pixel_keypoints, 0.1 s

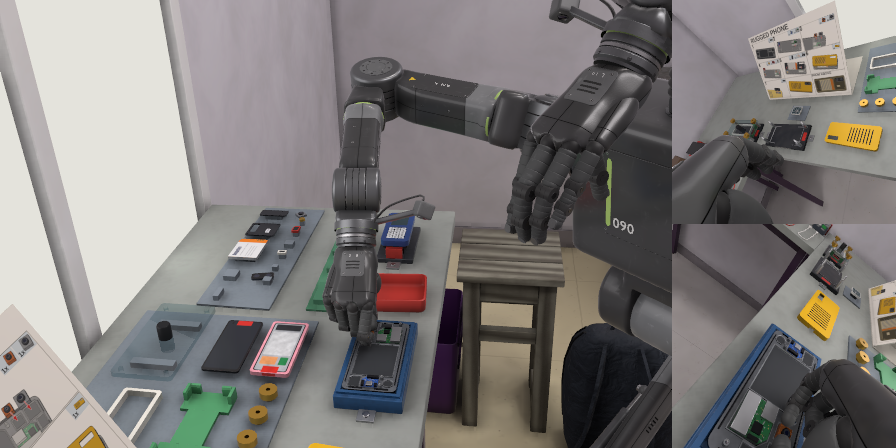R 49 170 1077, 12 89 44, -20 45 -87, 3, tips 18 34 106, 18 57 108, 6 45 63, -10 43 56, -22 42 50. L 221 -18 711, 7 89 45, 84 -30 46, 96, tips 15 12 123, 21 -106 124, 4 -106 125, -13 -107 122, -28 -104 102. Base. Camera 660, -7 -89 -45

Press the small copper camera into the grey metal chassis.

R523564499533662497530673501t501510495i501490495m500500500r500499500l501499500 L730295500760448500679498500 B500500500
